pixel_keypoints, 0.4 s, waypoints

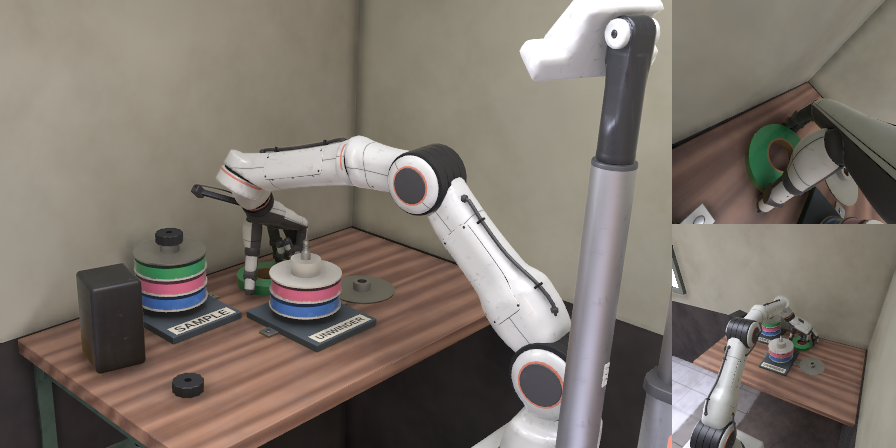R -144 104 1854, -2 94 34, 41 -30 86, 136, tips 21 -13 176, 34 146 178, 9 146 178, -14 57 93, -30 55 84. Base. Camera 757, 2 -94 -34

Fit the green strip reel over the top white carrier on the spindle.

R431492500415590501448553498t500505500i500495500m500495500r500500500l500500500
